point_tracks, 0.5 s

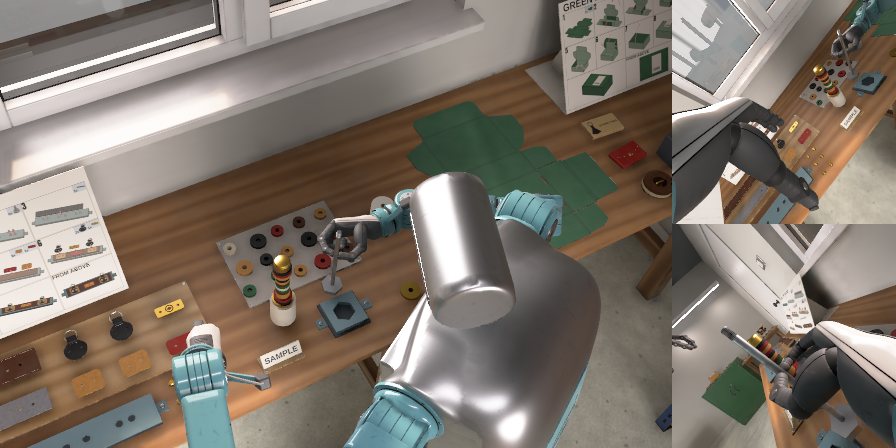R -6 73 1664, -36 75 -56, -93 -31 18, 0, tips 17 35 106, 19 54 108, 7 45 63. L -201 236 1306, -5 59 81, 22 79 -57, 96, tips 15 12 123, 21 -106 124, 4 -106 125. Base. Camera 1558, 4 -59 -81
0: (352.2, 215.0, 1.731)
1: (336.7, 259.5, 1.662)
2: (327.7, 256.4, 1.666)
3: (0.017, 0.035, 0.106)
4: (0.019, 0.054, 0.108)
5: (0.007, 0.045, 0.063)
10: (205.1, 332.9, 1.209)
11: (216.4, 400.8, 1.273)
12: (206.6, 337.0, 1.339)
13: (0.015, 0.012, 0.123)
14: (0.021, -0.106, 0.124)
15: (0.004, -0.106, 0.125)
base: (0.000, 0.000, 0.000)

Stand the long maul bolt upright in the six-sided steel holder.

0: (358.1, 236.0, 1.712)
1: (348.7, 283.3, 1.642)
2: (339.3, 281.0, 1.645)
3: (0.018, 0.040, 0.103)
4: (0.020, 0.048, 0.105)
5: (0.007, 0.044, 0.063)
10: (205.1, 332.9, 1.209)
11: (216.3, 400.9, 1.273)
12: (206.6, 337.0, 1.339)
